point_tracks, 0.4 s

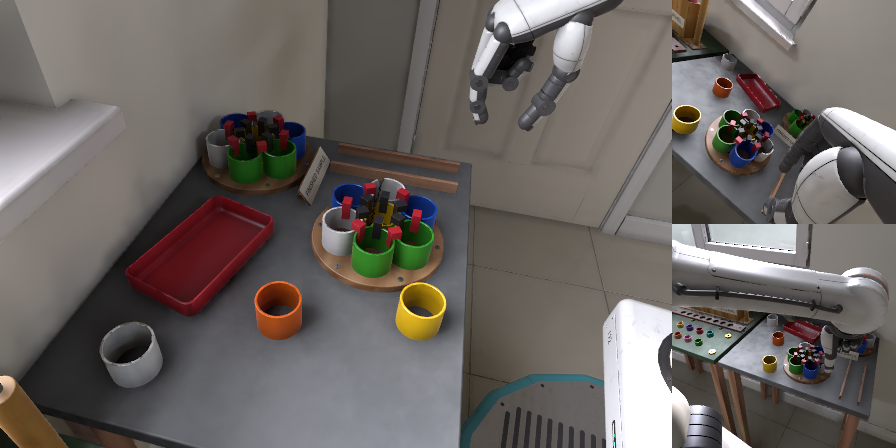R 230 -150 643, -10 74 66, -99 -12 -1, 24, tips 21 35 177, 21 97 178, 9 62 106, -14 57 94, -30 55 85. Base. Camera 493, 5 -74 -67
0: (538.0, 22.0, 0.563)
1: (520.1, 114.4, 0.643)
2: (488.4, 110.6, 0.643)
3: (0.021, 0.035, 0.177)
4: (0.021, 0.097, 0.178)
5: (0.009, 0.062, 0.106)
6: (-0.014, 0.057, 0.094)
7: (-0.030, 0.055, 0.085)
base: (0.000, 0.000, 0.000)

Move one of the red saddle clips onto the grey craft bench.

0: (527.7, 23.7, 0.553)
1: (510.6, 117.5, 0.633)
2: (478.0, 112.3, 0.634)
3: (0.022, 0.035, 0.177)
4: (0.021, 0.098, 0.179)
7: (-0.029, 0.055, 0.085)
